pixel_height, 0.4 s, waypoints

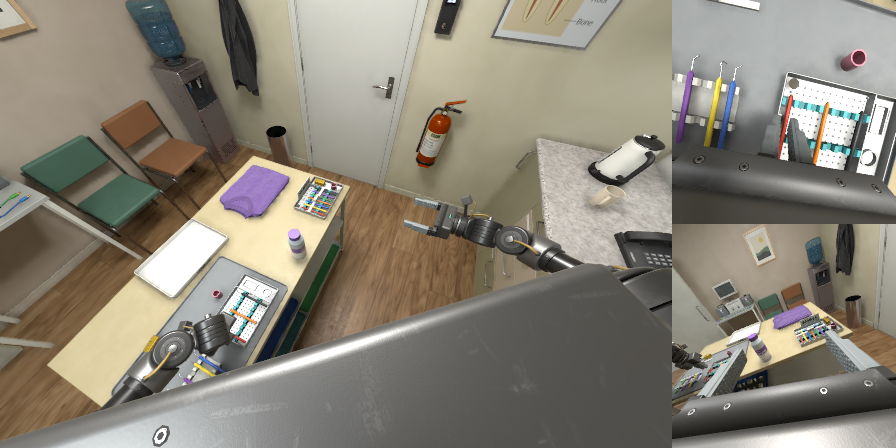R 252 583 442, -87 15 48, 50 14 86, 110. L -376 812 117, -32 94 14, 40 0 92, 12. Base. Camera 881, 0 83 56, 100 0 0

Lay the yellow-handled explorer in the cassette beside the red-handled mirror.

R412211298500500500500 L203365056510500523500 B500500500
